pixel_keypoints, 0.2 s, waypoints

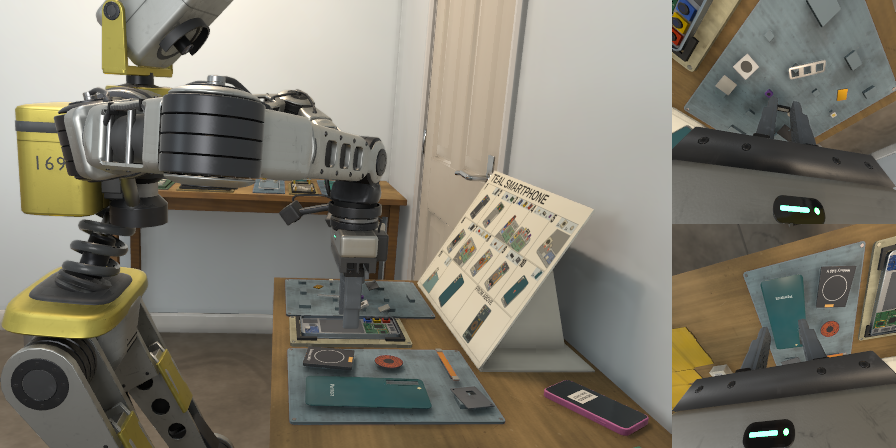R 17 120 823, -5 97 22, -10 -22 97, 40. L 39 108 1244, -5 97 22, -64 -20 74, 19. Base. Camera 423, 5 -97 -22

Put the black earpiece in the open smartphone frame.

R517502500 L530497462522581463531588463 B500500500
